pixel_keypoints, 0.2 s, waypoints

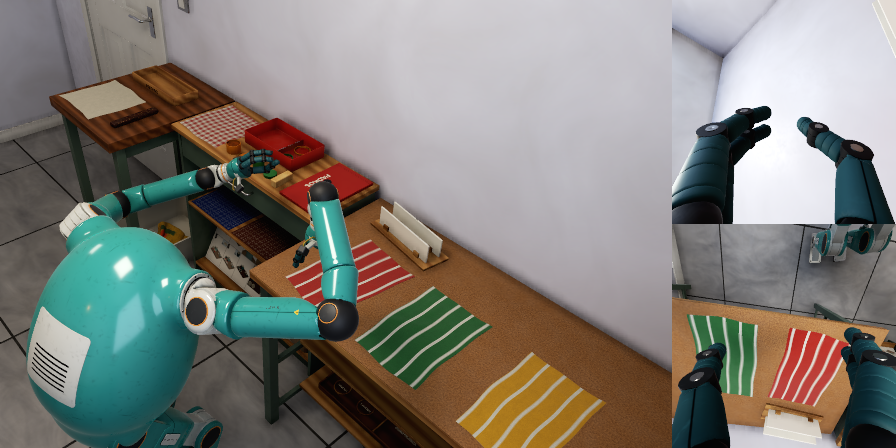R -37 122 1543, -3 79 61, -82 -37 44, 126, tips 0 -75 146, 12 74 147, -12 74 147. L -202 -200 1883, 93 -23 -29, 35 31 88, 28, tips 0 23 145, 12 -22 147, -12 -22 147. Base. Camera 2082, 5 -79 -61

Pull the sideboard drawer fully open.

R485515500 L392426538428415558425404565t500500499i500500500m500500500 B500500500
